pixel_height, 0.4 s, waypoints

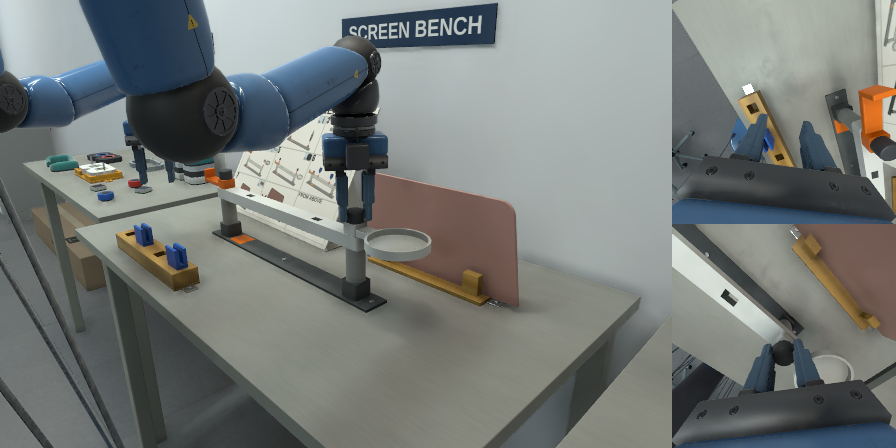R 25 235 720, 0 100 0, 100 0 9, 28. L -390 238 1005, 0 100 0, 99 0 16, 46. Base. Camera 387, -1 33 94, 100 2 0

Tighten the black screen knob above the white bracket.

R355211152500533500518 L157176149 B500500500
